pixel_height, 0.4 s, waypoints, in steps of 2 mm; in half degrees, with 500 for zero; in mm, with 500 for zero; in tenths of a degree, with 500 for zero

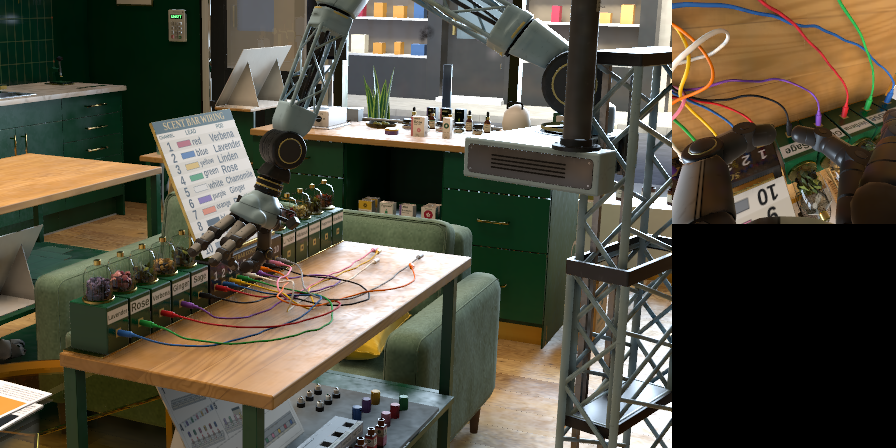R -201 589 2145, -33 93 -18, -52 -34 -78, 18, tips 0 -22 158, 30 124 157, 0 19 160, -30 125 157. Base. Camera 1569, 0 22 98, 100 -2 0

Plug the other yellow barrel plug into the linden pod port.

R276255490506523495501t500500500i500500500m500500500r500500500 B500500500
